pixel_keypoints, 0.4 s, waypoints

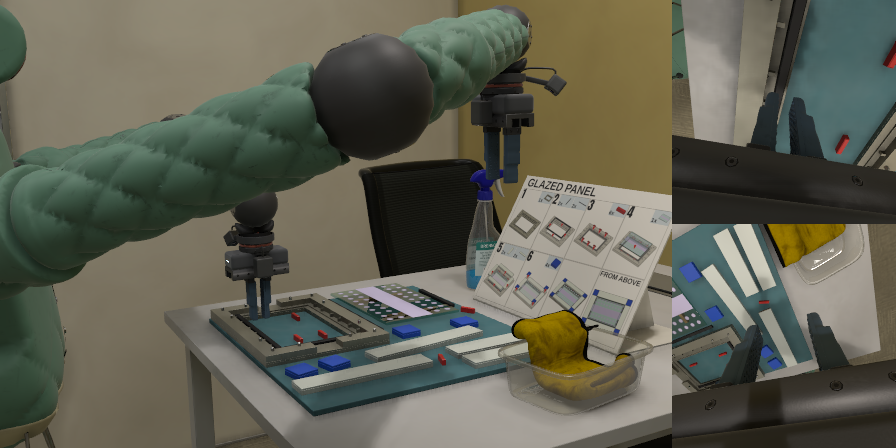R 256 -78 1181, 3 98 18, 29 16 -94, 46. L -144 167 1443, 3 98 18, 90 -11 42, 13. Camera 476, -3 -98 -18

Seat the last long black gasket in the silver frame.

R665307500654421500675428500 L496519492502611491493613494
